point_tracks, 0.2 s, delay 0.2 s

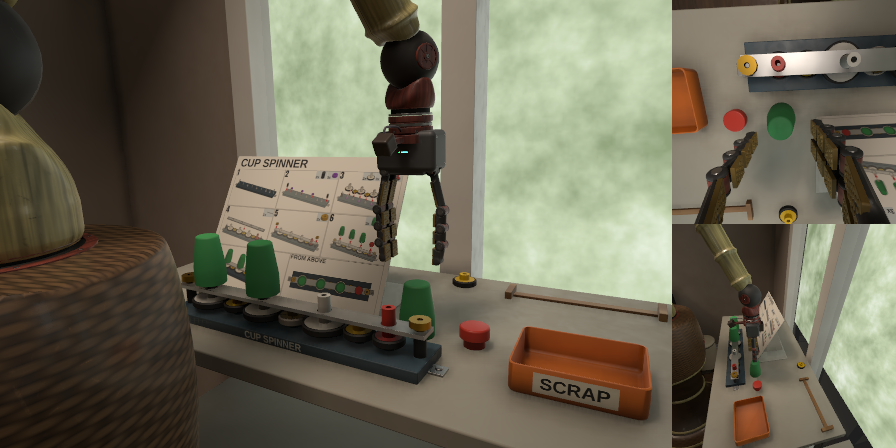R 117 38 744, 5 98 21, -85 -7 53, 68. Camera 338, -4 -98 -21
0: (410.2, 170.0, 0.718)
1: (439.0, 251.0, 0.721)
2: (385.5, 245.2, 0.767)

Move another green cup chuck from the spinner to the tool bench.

0: (356.2, 144.7, 0.724)
1: (384.2, 225.5, 0.726)
2: (334.3, 221.0, 0.772)
